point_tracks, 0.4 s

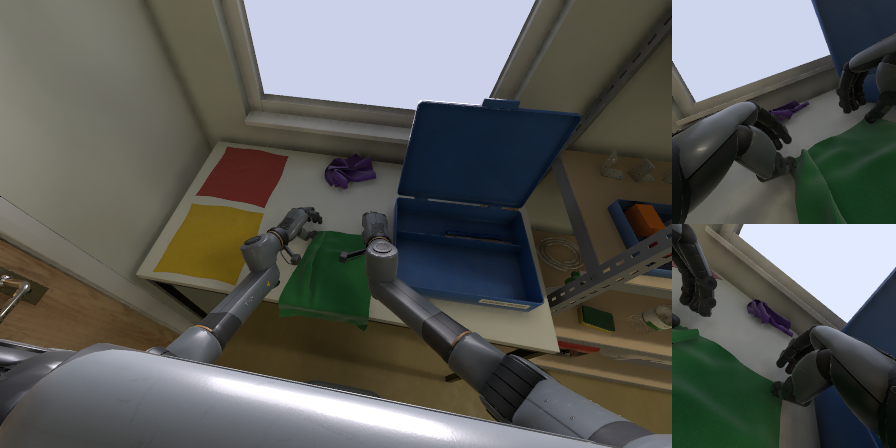R 95 21 871, -2 20 98, 9 -97 20, 22, tips 17 28 123, 25 66 125, 6 66 125, -14 66 121. L -64 9 878, 47 19 86, -23 97 -9, 20, tips 17 -29 123, 25 -66 125, 6 -66 124, -14 -66 121. Base. Head 10 56. Camera 1557, 0 -56 -83
0: (371.8, 221.6, 0.754)
1: (365.6, 236.6, 0.867)
2: (366.5, 223.2, 0.875)
3: (0.017, 0.028, 0.123)
4: (0.025, 0.066, 0.125)
5: (0.006, 0.066, 0.125)
6: (-0.014, 0.066, 0.121)
10: (290.4, 217.8, 0.775)
11: (312.6, 232.4, 0.876)
12: (315.7, 219.6, 0.880)
13: (0.017, -0.029, 0.123)
14: (0.025, -0.066, 0.125)
15: (0.006, -0.066, 0.124)
16: (-0.014, -0.066, 0.121)
base: (0.000, 0.000, 0.000)
head: (0.173, 0.978)

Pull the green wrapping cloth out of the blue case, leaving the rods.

0: (372.2, 221.2, 0.756)
1: (366.0, 236.4, 0.869)
2: (367.0, 222.7, 0.878)
3: (0.017, 0.027, 0.124)
4: (0.025, 0.067, 0.125)
6: (-0.015, 0.066, 0.121)
10: (289.8, 217.3, 0.778)
11: (311.8, 232.5, 0.879)
12: (315.2, 218.5, 0.883)
13: (0.016, -0.025, 0.125)
14: (0.026, -0.066, 0.125)
16: (-0.014, -0.066, 0.120)
